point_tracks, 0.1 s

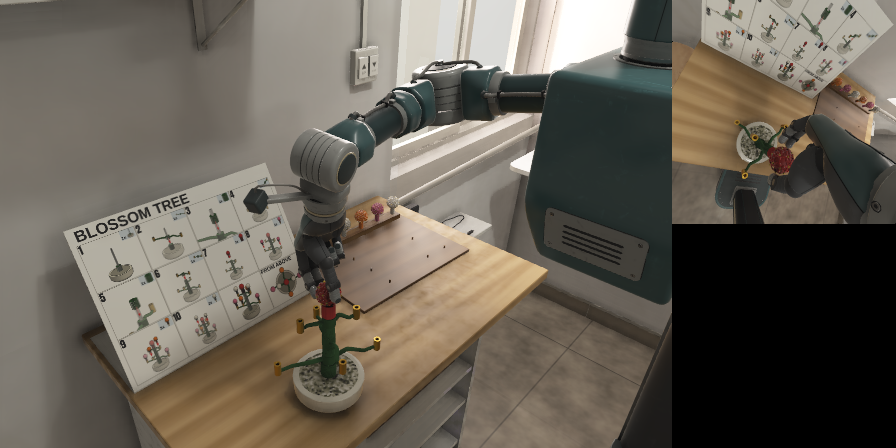R -16 104 792, 27 95 13, -39 -1 92, 48, tips 15 15 125, 23 78 125, 7 79 125, -10 42 61, -22 39 56. Camera 703, 1 -87 -50
0: (303.2, 216.4, 0.777)
1: (333.5, 293.1, 0.761)
2: (317.1, 287.3, 0.824)
3: (0.015, 0.015, 0.125)
4: (0.023, 0.078, 0.125)
5: (0.007, 0.079, 0.125)
6: (-0.010, 0.042, 0.061)
7: (-0.022, 0.039, 0.056)

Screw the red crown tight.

0: (290.0, 224.3, 0.757)
1: (340.8, 289.8, 0.768)
2: (308.9, 291.9, 0.814)
6: (-0.010, 0.042, 0.062)
7: (-0.021, 0.039, 0.058)
